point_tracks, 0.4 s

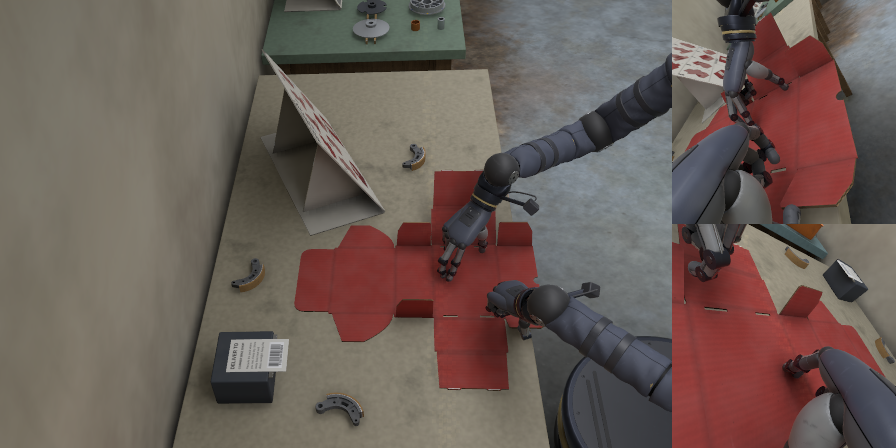R 285 84 1678, 3 73 69, -77 46 -45, 96, tips 13 -11 122, 23 104 125, 6 106 125, -10 40 66, -21 39 60. L 354 191 1525, 3 66 75, 33 71 -63, 30, tips 17 -15 107, 16 -78 108, 6 -43 74, -10 -40 66, -21 -39 60. Base. Camera 1251, -7 -72 -69
0: (468.7, 221.3, 1.596)
1: (481.8, 248.4, 1.704)
2: (445.6, 273.7, 1.652)
3: (0.013, -0.011, 0.122)
4: (0.023, 0.104, 0.125)
5: (0.006, 0.106, 0.125)
6: (-0.010, 0.040, 0.066)
7: (-0.021, 0.039, 0.060)
10: (520.2, 282.5, 1.435)
11: (516.9, 328.2, 1.509)
12: (505.2, 308.7, 1.541)
13: (0.017, -0.015, 0.107)
14: (0.016, -0.078, 0.108)
15: (0.006, -0.043, 0.074)
16: (-0.010, -0.040, 0.066)
17: (-0.021, -0.039, 0.060)
base: (0.000, 0.000, 0.000)

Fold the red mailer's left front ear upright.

0: (468.1, 226.5, 1.605)
1: (481.5, 253.1, 1.711)
2: (448.4, 277.5, 1.665)
3: (0.019, -0.008, 0.123)
4: (0.024, 0.106, 0.124)
5: (0.008, 0.103, 0.127)
7: (-0.021, 0.039, 0.059)
10: (518.4, 255.2, 1.456)
11: (514.8, 300.2, 1.533)
12: (504.4, 283.4, 1.561)
13: (0.017, -0.020, 0.105)
14: (0.016, -0.078, 0.107)
